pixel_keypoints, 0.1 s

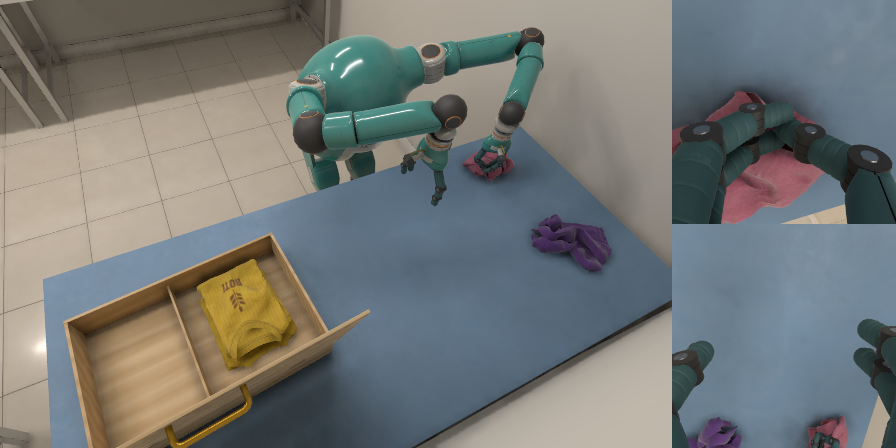R 223 -106 1010, -7 56 83, -48 -74 46, 105, tips 0 -61 146, 12 61 147, -12 61 147. L 525 -198 1361, -3 58 81, -100 -9 2, 0, tips 0 3 141, 12 -1 142, -12 -6 144. Base. Camera 1030, 5 -57 -82

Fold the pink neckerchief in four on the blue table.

R596390501597463503571416499t500500500i500500500m500501500 L661373491644411492653411492t500483488i500512493m500517492 B500500500
